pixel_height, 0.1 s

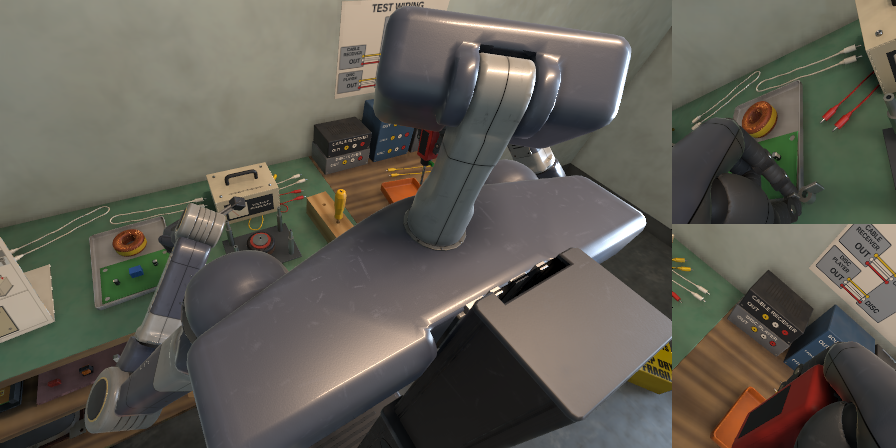R 278 468 742, 0 100 0, -49 0 87, 36, tips 16 13 124, 20 64 127, 3 63 126, -14 57 122, -28 56 109. L -291 652 487, -2 100 5, 78 5 -62, 0, tips 15 -40 124, 16 -53 125, 7 -45 63, -10 -43 56, -22 -42 50. Base. Camera 789, 6 73 68, 100 -8 0

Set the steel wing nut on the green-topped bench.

R427141322500500500485t500536490i500477492m501487495r501498500 L195265089500500500500t501488495i502512495m500500500r500500500l500500500 B500500500
